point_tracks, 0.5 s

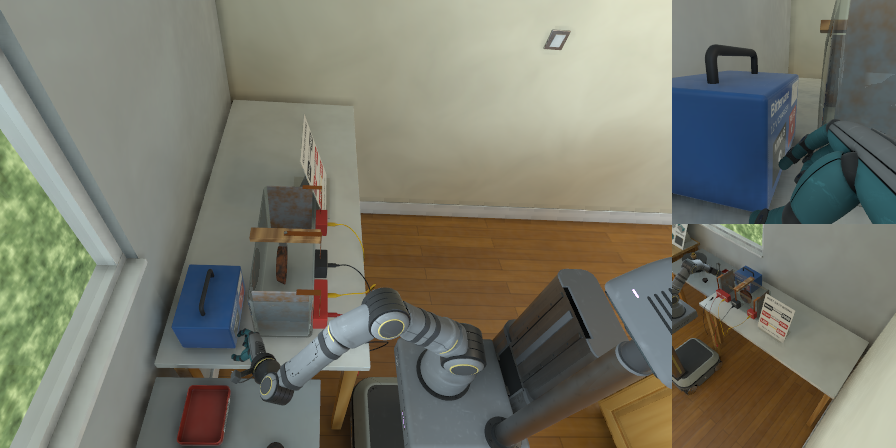R -268 331 1052, -74 25 62, 14 -85 51, 29, tips 12 11 104, 13 68 106, 6 37 62. Base. Camera 1906, 7 -65 -76
0: (264.2, 341.6, 0.977)
1: (234.1, 353.6, 1.039)
2: (238.9, 335.4, 1.064)
3: (0.012, 0.011, 0.104)
4: (0.013, 0.068, 0.106)
5: (0.006, 0.037, 0.062)
base: (0.000, 0.000, 0.000)

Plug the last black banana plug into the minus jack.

0: (257.3, 342.6, 0.974)
1: (227.5, 354.6, 1.036)
2: (232.6, 336.2, 1.061)
3: (0.013, 0.010, 0.104)
